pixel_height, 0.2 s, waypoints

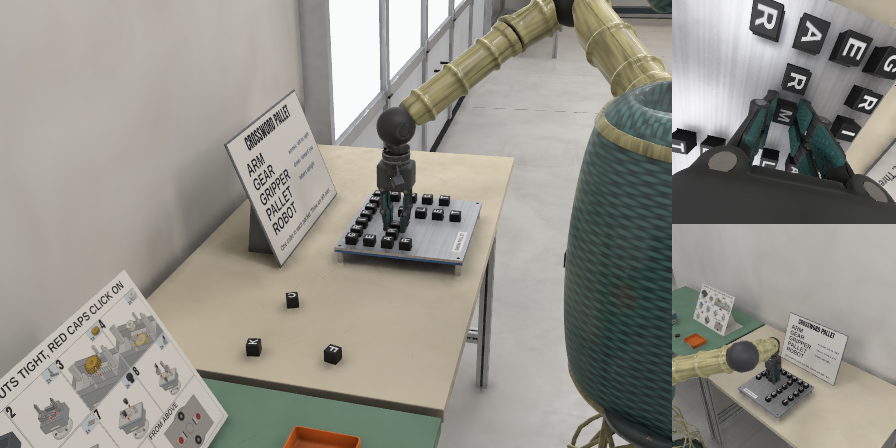R 109 768 1597, -1 100 -1, -95 0 30, 26. Base. Camera 833, -2 43 90, 100 4 0

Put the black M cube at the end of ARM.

R395221062500500500516 B500500500
